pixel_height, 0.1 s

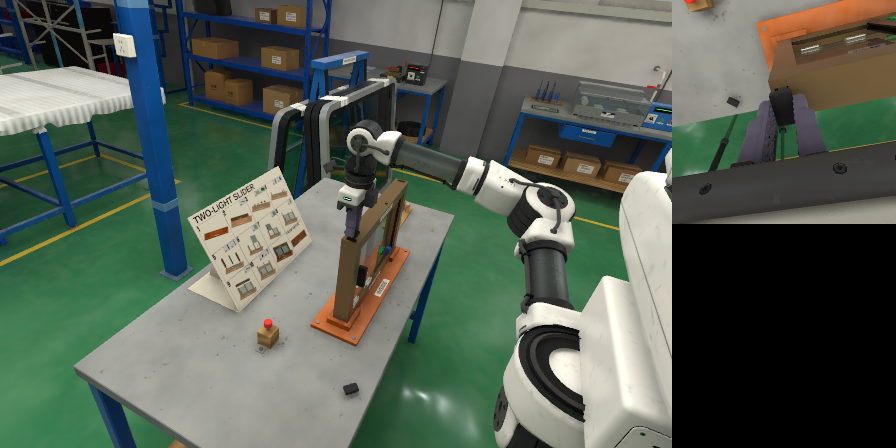R 82 482 759, 0 100 0, 44 0 90, 19. Base. Camera 804, 5 53 85, 100 -9 0

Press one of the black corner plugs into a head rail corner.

R351230318500500500481 B500500500
